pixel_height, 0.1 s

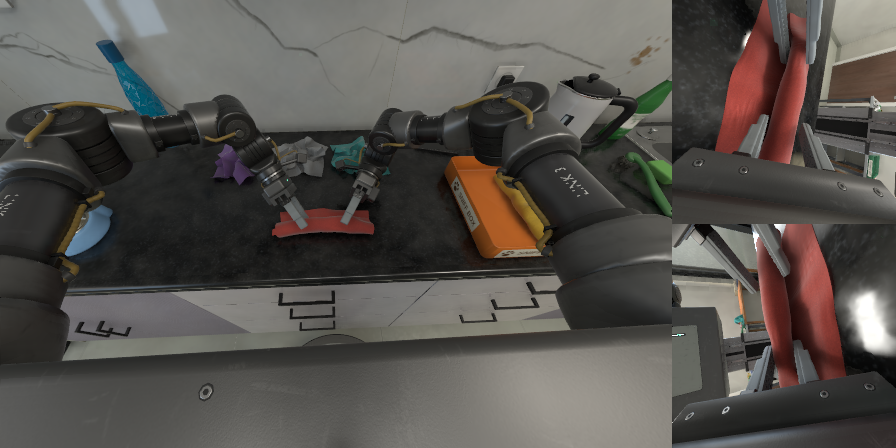R 25 485 338, -46 42 -78, -2 87 48, 26. L -86 480 334, 52 68 -52, 4 -62 -78, 44. Base. Head -3 56. Camera 519, 0 83 56, 100 0 0

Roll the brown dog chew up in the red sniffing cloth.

R344219034500500500496 L302220040519500501503 B500500500
